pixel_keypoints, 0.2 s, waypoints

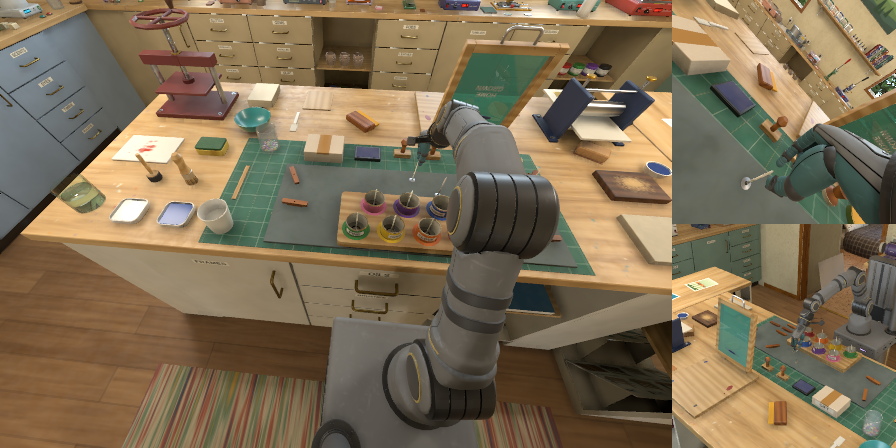R 243 -189 717, 0 58 81, 10 -81 58, 8, tips 12 25 105, 13 53 106, 6 37 62. Base. Head 6 54. Camera 572, 0 -58 -81

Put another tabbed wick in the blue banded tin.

R594353521582414515581402521t500499500i500500500m500500500 B500500500
